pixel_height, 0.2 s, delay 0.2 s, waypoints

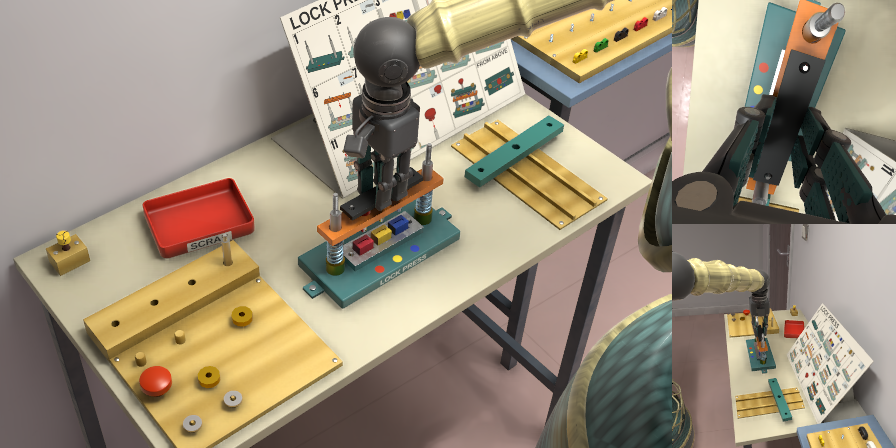R 67 977 1046, 0 100 1, -62 -1 79, 27. Base. Camera 1117, 0 71 70, 100 0 0

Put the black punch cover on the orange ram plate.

R382185138499501501512 B500500500
